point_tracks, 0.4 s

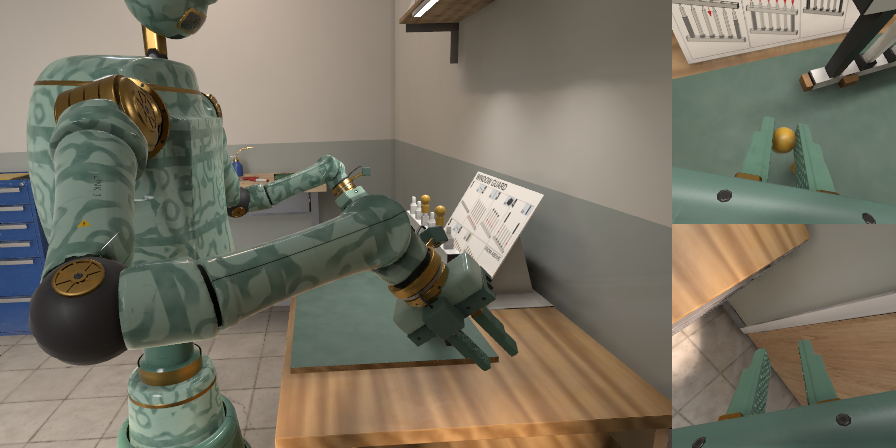R 191 154 563, 70 68 20, 69 -58 -43, 28. L 109 2 1357, 62 78 -13, -46 23 -86, 20. Base. Camera 455, -3 -97 -23
0: (427.3, 285.2, 0.539)
1: (476.8, 359.3, 0.574)
2: (510.0, 340.8, 0.553)
10: (346.8, 192.1, 1.372)
11: (369.7, 225.3, 1.340)
12: (375.1, 222.2, 1.374)
base: (0.000, 0.000, 0.000)

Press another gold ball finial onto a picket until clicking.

0: (427.4, 285.1, 0.539)
1: (476.9, 359.2, 0.574)
2: (510.2, 340.8, 0.553)
10: (358.8, 163.1, 1.304)
11: (384.5, 196.8, 1.279)
12: (387.3, 195.5, 1.297)
